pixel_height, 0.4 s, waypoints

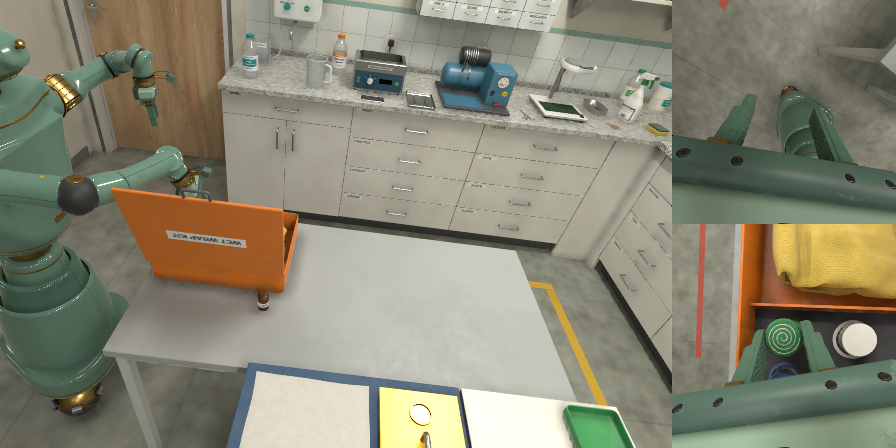R -323 846 1100, 48 87 10, 19 1 -98, 38. L -581 700 1423, 8 100 3, 27 0 -96, 61. Base. Camera 941, 7 62 79, 99 -11 0

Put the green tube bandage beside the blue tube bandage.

R208210089500500501491 L153116242 B500500500
